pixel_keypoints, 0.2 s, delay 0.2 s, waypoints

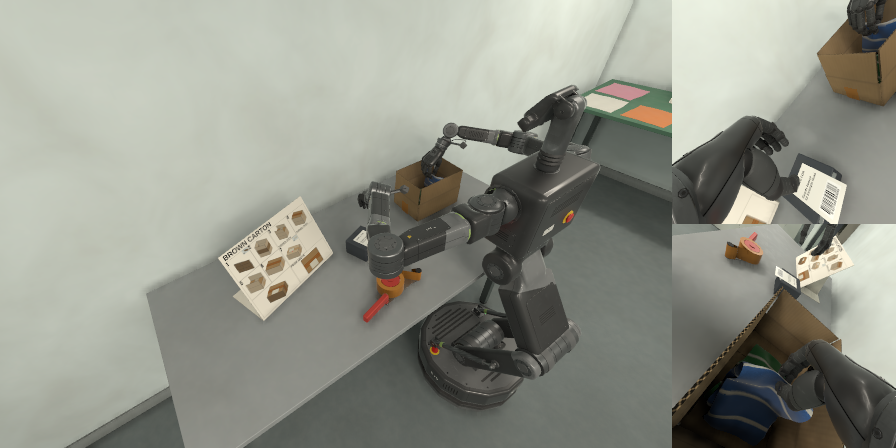R 470 -238 1581, 13 71 69, -85 44 -29, 0, tips 16 43 122, 20 58 125, 4 57 125, -13 52 122, -27 54 109. L 150 -53 1313, 6 67 74, 21 72 -66, 45, tips 15 -17 124, 21 -77 125, 4 -77 125, -13 -78 122, -27 -79 109. Base. Camera 1876, -8 -74 -67

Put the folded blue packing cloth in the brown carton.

R592403503591434501590434503t504527486i500482492m501491496r500500500l500501500 L536446500538486503534473497t501499500i500500500m500499500r500500500l500500500 B500500500
